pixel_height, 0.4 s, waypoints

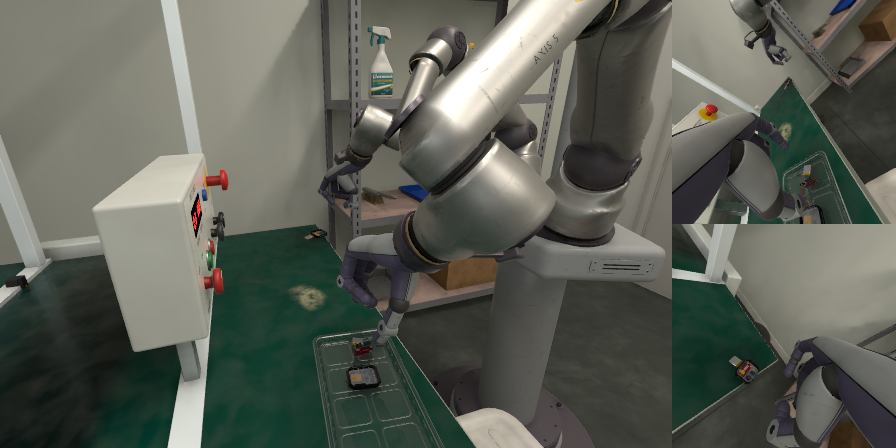R 6 275 854, 6 100 3, -63 2 78, 13, tips 17 26 114, 25 76 114, 6 36 98, -11 30 88. L 34 278 389, -28 96 3, 38 14 -92, 38, tips 17 -11 137, 27 -95 138, 5 -36 98, -11 -30 88. Camera 348, -1 35 94, 100 3 0

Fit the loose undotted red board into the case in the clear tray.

R340208073500500500501t500500500i500500500m500500500r500500499 L366316068519461487481t500488500i498517499m500500500r500500499
